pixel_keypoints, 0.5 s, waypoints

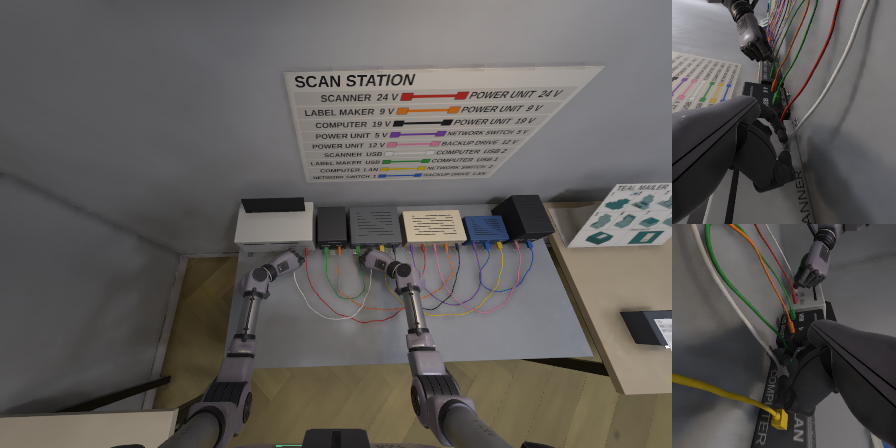R 141 123 923, -4 -32 95, -99 -14 -9, 5, tips 15 33 108, 22 59 110, 5 46 62, -12 44 56, -28 41 51. L -176 131 921, -1 -31 95, -98 21 6, 5, tips 16 -32 108, 22 -59 109, 5 -46 62, -12 -43 56, -28 -40 51. Base. Head 0 66. Camera 934, 0 -41 -91

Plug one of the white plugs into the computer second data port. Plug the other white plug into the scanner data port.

R538561508534541506531539508t502511495i499488493m500499500r500499500l500499500 L451566503456545502458544503t502489496i499512492m500500500r500501500l500500500 B500500500
